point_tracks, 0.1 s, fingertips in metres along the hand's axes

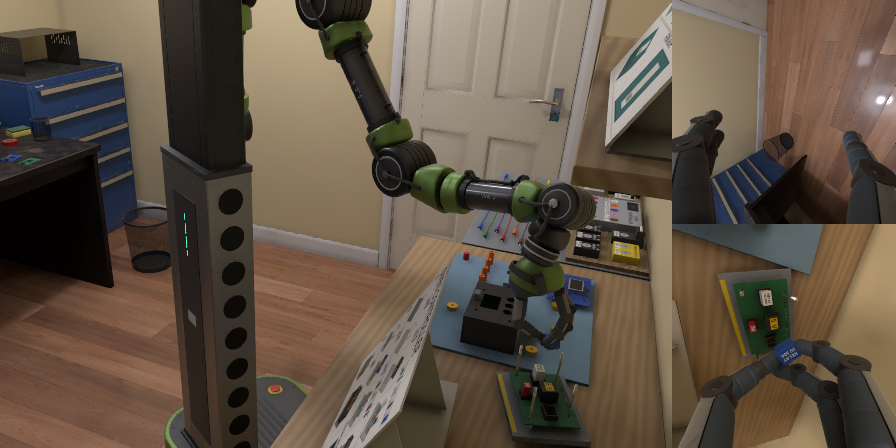R 372 197 1080, 28 93 24, 96 -24 -17, 0, tips 0 -11 142, 12 19 147, -12 -6 140. L -439 -201 2230, 16 41 90, -28 89 -36, 126, tips 0 75 145, 12 -74 147, -12 -74 147. Base. Camera 1620, 3 -91 -41
0: (534.5, 273.1, 1.051)
1: (542.4, 337.0, 1.082)
2: (554.3, 334.5, 1.078)
3 thumb: (0.000, -0.011, 0.142)
4 index: (0.012, 0.019, 0.147)
5 middle: (-0.012, -0.006, 0.140)
10: (201.2, 150.0, 2.122)
11: (205.8, 184.9, 2.204)
12: (220.1, 150.1, 2.256)
13 thumb: (0.000, 0.075, 0.145)
14 index: (0.012, -0.074, 0.147)
15 middle: (-0.012, -0.074, 0.147)
base: (0.000, 0.000, 0.000)

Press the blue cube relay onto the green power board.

0: (544.6, 273.8, 1.028)
1: (542.1, 336.5, 1.071)
2: (552.3, 333.2, 1.075)
3 thumb: (0.000, 0.012, 0.130)
4 index: (0.012, -0.016, 0.127)
5 middle: (-0.012, -0.018, 0.132)
10: (201.2, 150.0, 2.123)
11: (205.8, 184.9, 2.204)
12: (220.0, 150.1, 2.256)
